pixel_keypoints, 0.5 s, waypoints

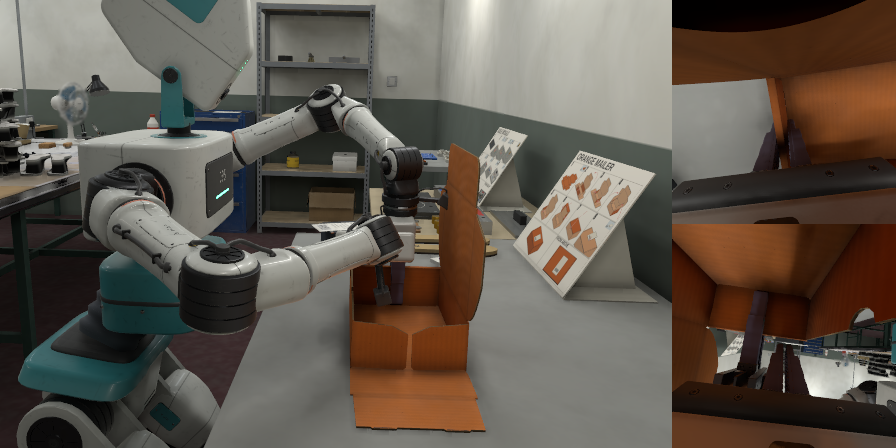R 66 56 1176, 1 12 99, -100 -3 2, 4. L 117 137 1203, -2 95 30, -2 30 -95, 14. Base. Camera 421, 2 -97 -22

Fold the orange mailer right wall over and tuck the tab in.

R548512452549539454532541452 L561524497558615504557604499 B500500500
